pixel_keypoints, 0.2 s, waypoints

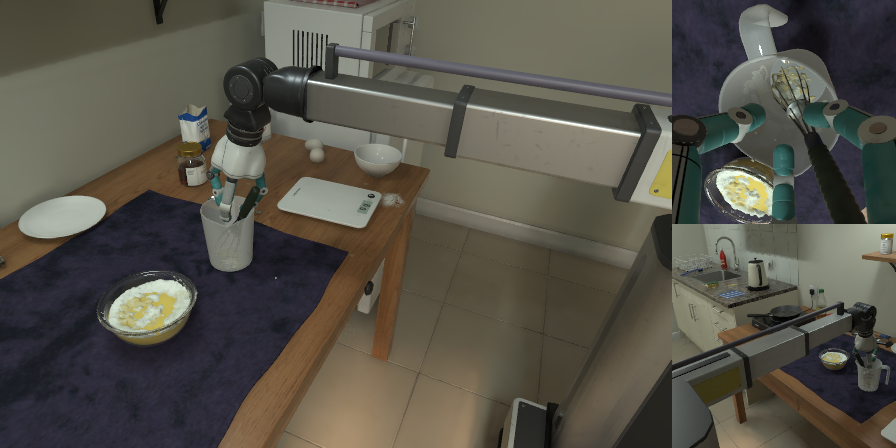R -196 -32 869, -27 76 59, 78 53 -32, 34, tips 0 -25 146, 22 13 147, -22 12 146. Camera 598, 5 -83 -56

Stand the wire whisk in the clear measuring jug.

R404373484383445486405470484t500501500i501501500m500500500
